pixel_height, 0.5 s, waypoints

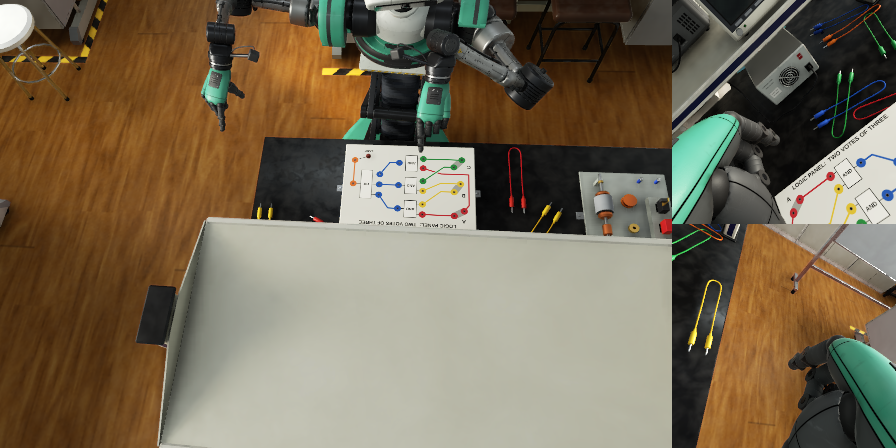R -391 1121 838, 6 100 2, -43 4 -90, 72, tips 15 -12 123, 15 106 124, 6 44 75, -10 41 66, -21 39 60. L 139 1063 710, 0 100 0, 18 0 98, 72, tips 15 12 123, 15 -106 124, 6 -44 74, -10 -40 66, -21 -39 59. Base. Camera 1396, -8 92 39, 100 8 0

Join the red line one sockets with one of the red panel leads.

R261143187496495505499t500500500i500500500m500499500r500500500l501500500 L423128332500500500499t500500500i500500500m500500500r500500500l500500500 B500500500
